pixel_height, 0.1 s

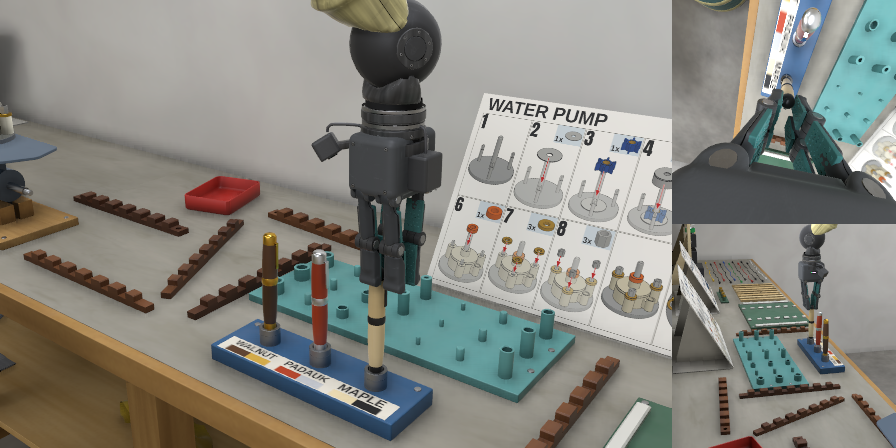R 56 339 736, 0 100 -3, 61 3 79, 15. Base. Camera 509, 0 37 93, 100 0 0

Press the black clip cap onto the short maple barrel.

R389270168503500500485
